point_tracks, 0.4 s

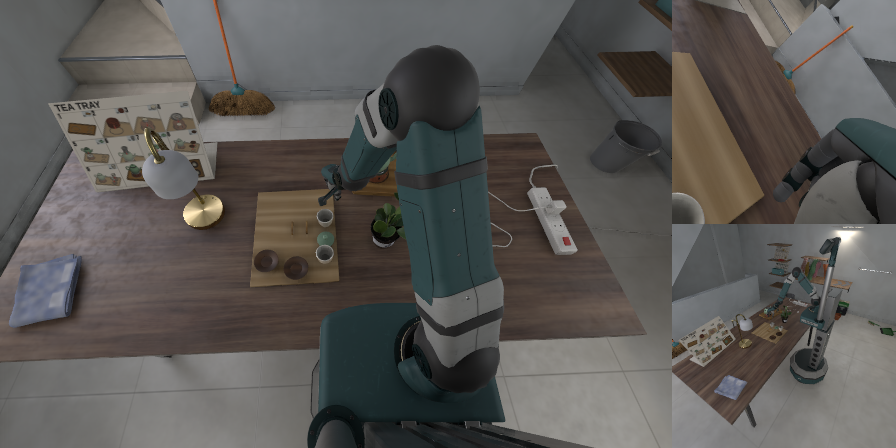R -7 -100 887, 7 46 88, -43 -78 45, 15, tips 16 25 124, 16 68 125, 6 43 74. Base. Head 0 60. Camera 848, 0 -50 -87
0: (329.3, 166.0, 0.781)
1: (335.1, 195.0, 0.879)
2: (330.2, 186.7, 0.895)
3: (0.016, 0.025, 0.124)
4: (0.016, 0.068, 0.125)
5: (0.006, 0.043, 0.074)
base: (0.000, 0.000, 0.000)
head: (0.002, 1.047)

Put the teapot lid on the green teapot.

0: (318.8, 197.2, 0.750)
1: (327.4, 222.7, 0.849)
2: (320.8, 214.1, 0.864)
3: (0.015, 0.024, 0.124)
4: (0.015, 0.069, 0.125)
5: (0.006, 0.043, 0.075)
